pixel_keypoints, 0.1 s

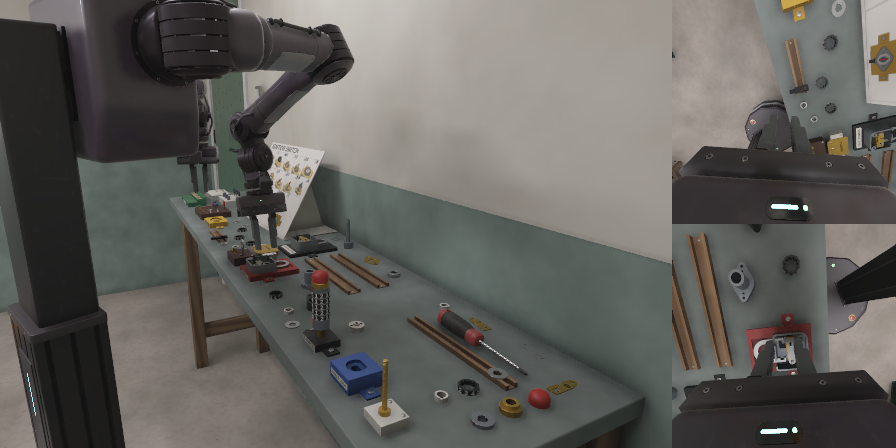R -170 49 1115, 11 99 6, -90 13 -41, 27. L -397 -106 1353, 1 97 26, 100 -4 9, 18. Base. Camera 411, -1 -97 -26

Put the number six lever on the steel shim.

R439457466454531465434536468 L361384500372445500359445500 B500500500
